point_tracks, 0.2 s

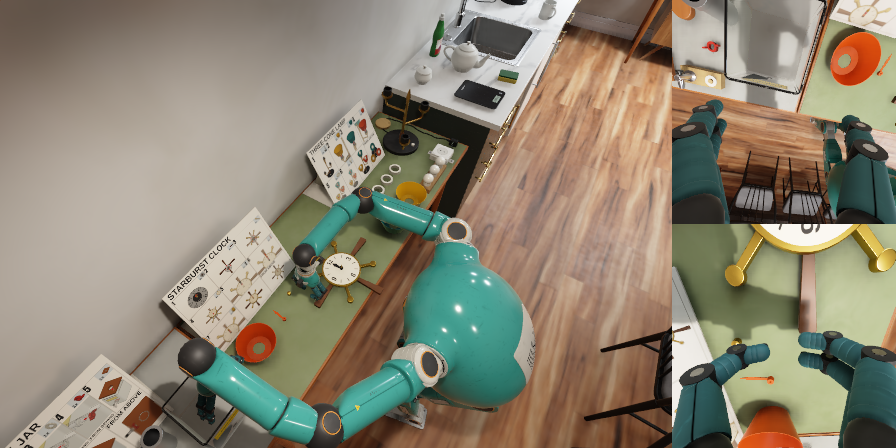R -95 240 1365, 1 61 79, 84 43 -34, 28, tips 0 -23 130, 12 22 130, -12 22 131. L -278 406 955, 0 60 80, 39 -73 56, 126, tips 0 75 145, 12 -74 147, -12 -74 147. Base. Camera 1298, 0 -60 -80
0: (305.9, 273.5, 1.269)
1: (302.8, 287.3, 1.373)
2: (313.7, 293.8, 1.356)
3: (0.000, -0.023, 0.130)
4: (0.012, 0.022, 0.130)
5: (-0.012, 0.022, 0.131)
10: (210.8, 372.4, 0.859)
11: (238.9, 359.3, 0.995)
12: (206.2, 416.5, 0.914)
13: (0.000, 0.075, 0.145)
14: (0.012, -0.074, 0.147)
15: (-0.012, -0.074, 0.147)
base: (0.000, 0.000, 0.000)

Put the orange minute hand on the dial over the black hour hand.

0: (294.4, 284.2, 1.254)
1: (290.6, 299.8, 1.351)
2: (303.9, 301.6, 1.347)
5: (-0.012, 0.022, 0.130)
10: (210.9, 372.6, 0.859)
11: (239.0, 359.4, 0.995)
12: (206.3, 416.5, 0.914)
